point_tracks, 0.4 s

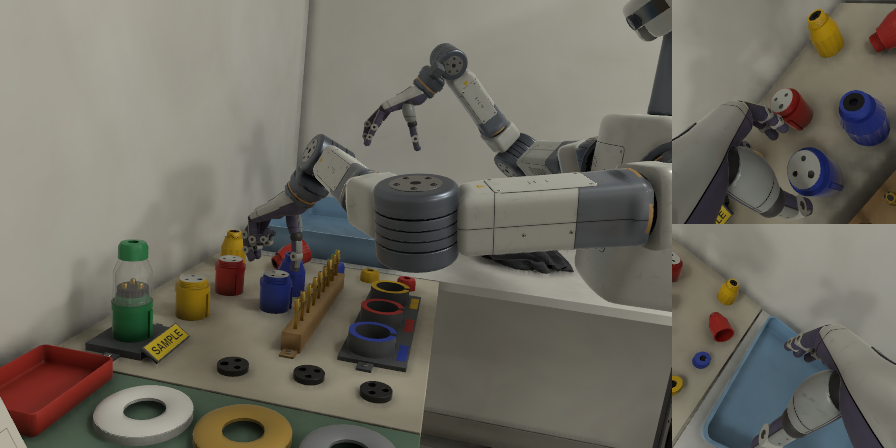R 131 -189 1318, -9 97 22, -98 -13 17, 96, tips 15 -12 123, 21 106 124, 4 106 125, -13 107 122, -28 104 102. L -114 64 1034, -10 97 21, 85 19 -49, 77, tips 15 -1 125, 24 -93 125, 6 -93 125, -10 -40 66, -22 -39 59. Camera 1171, 9 -97 -21
0: (397.0, 89.9, 1.292)
1: (415.8, 144.9, 1.308)
2: (366.7, 139.7, 1.328)
3: (0.015, -0.012, 0.123)
4: (0.021, 0.106, 0.124)
5: (0.004, 0.106, 0.125)
6: (-0.013, 0.107, 0.122)
7: (-0.028, 0.104, 0.102)
10: (278.1, 193.4, 1.009)
11: (294.8, 263.5, 1.010)
12: (252.8, 251.8, 1.058)
13: (0.015, -0.001, 0.125)
14: (0.024, -0.093, 0.125)
15: (0.006, -0.093, 0.125)
16: (-0.010, -0.040, 0.066)
17: (-0.022, -0.039, 0.059)

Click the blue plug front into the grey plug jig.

0: (397.0, 90.0, 1.292)
1: (415.8, 145.0, 1.308)
2: (366.7, 139.7, 1.328)
10: (278.8, 207.7, 1.016)
11: (293.7, 276.8, 1.019)
12: (255.1, 265.4, 1.064)
13: (0.015, -0.004, 0.124)
14: (0.024, -0.088, 0.125)
15: (0.006, -0.088, 0.125)
17: (-0.022, -0.039, 0.060)
